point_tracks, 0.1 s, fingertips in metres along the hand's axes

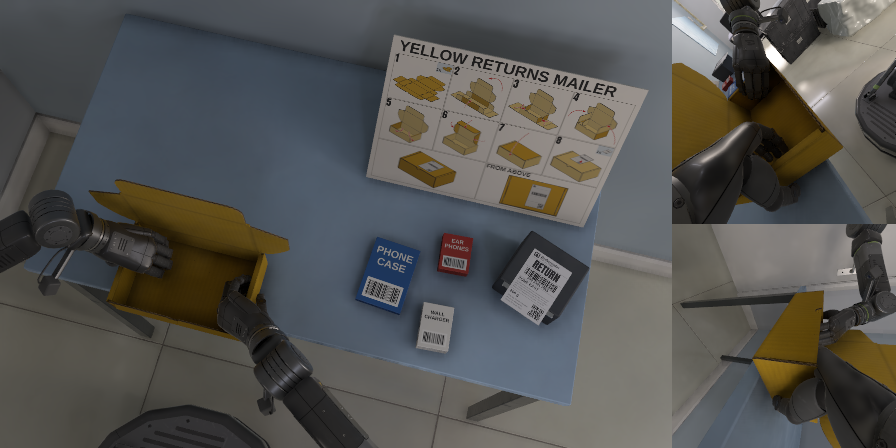R -151 132 1307, 17 -41 89, -97 -24 7, 6, tips 15 34 124, 21 55 124, 4 55 124, -12 59 121, -28 56 109. L -356 75 1326, -6 21 98, -96 -26 0, 47, tips 15 -16 124, 21 -78 125, 4 -78 125, -12 -78 121, -27 -80 109. Base. Camera 2082, 1 -32 -95
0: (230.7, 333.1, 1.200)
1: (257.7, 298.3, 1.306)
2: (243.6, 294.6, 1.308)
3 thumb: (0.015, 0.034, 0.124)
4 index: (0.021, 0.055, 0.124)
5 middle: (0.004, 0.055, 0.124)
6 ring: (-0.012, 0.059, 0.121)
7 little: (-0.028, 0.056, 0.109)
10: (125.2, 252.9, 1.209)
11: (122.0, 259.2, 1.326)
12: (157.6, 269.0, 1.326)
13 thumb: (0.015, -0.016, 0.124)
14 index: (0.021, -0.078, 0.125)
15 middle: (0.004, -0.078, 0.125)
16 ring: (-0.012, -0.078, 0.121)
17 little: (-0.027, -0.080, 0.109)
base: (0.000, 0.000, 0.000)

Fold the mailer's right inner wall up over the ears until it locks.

0: (230.6, 336.1, 1.204)
1: (256.8, 298.0, 1.308)
2: (244.2, 294.8, 1.309)
4 index: (0.020, 0.055, 0.124)
6 ring: (-0.012, 0.058, 0.121)
10: (127.2, 254.4, 1.216)
11: (118.2, 259.1, 1.332)
12: (161.8, 271.4, 1.334)
13 thumb: (0.015, -0.011, 0.124)
14 index: (0.023, -0.095, 0.125)
15 middle: (0.004, -0.082, 0.125)
16 ring: (-0.012, -0.083, 0.121)
17 little: (-0.027, -0.084, 0.109)
